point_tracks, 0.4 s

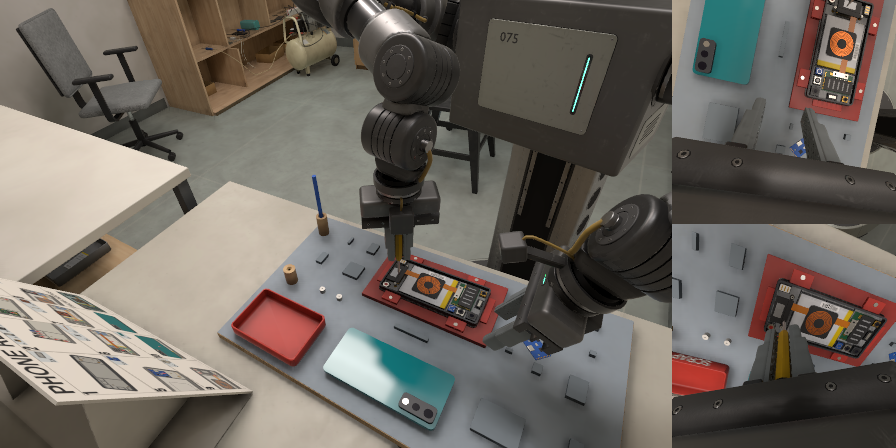R 102 44 634, 10 75 65, 99 -7 -8, 14. L 214 131 507, -30 53 79, 54 -59 60, 42. Camera 552, -10 -75 -65
0: (397.6, 190.6, 0.556)
1: (387.3, 250.9, 0.635)
2: (408.1, 249.6, 0.633)
10: (572.6, 287.3, 0.412)
11: (506.4, 307.1, 0.525)
12: (492.8, 342.8, 0.488)

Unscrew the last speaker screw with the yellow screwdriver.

0: (401.6, 187.2, 0.561)
1: (397.4, 243.4, 0.646)
2: (405.3, 250.1, 0.632)
10: (572.6, 287.5, 0.412)
11: (506.4, 307.3, 0.526)
12: (492.9, 342.9, 0.489)
